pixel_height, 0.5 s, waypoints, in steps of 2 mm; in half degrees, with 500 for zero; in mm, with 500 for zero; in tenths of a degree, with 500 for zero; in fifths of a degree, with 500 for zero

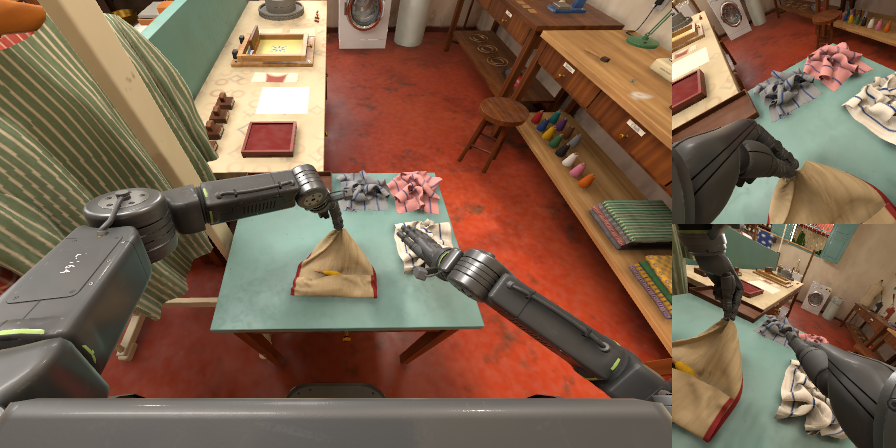R 169 570 295, -33 94 6, 4 -5 100, 25, tips 47 87 62, 23 121 81, 4 129 86, -15 121 82, -34 104 70. L 6 585 412, 29 90 -33, -4 -34 -94, 0, tips 12 -35 106, 21 -39 104, 4 -42 107, -9 -36 47, -18 -35 43. Base. Head 0 54. Camera 1498, 0 82 58, 100 0 0

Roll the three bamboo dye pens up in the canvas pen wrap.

R407258466499500501499t499500500i500501499m500499500r500499500l500500500 L337224458499500499500t503482494i497506497m501508496r500501500l501501500 B500500500 E501500
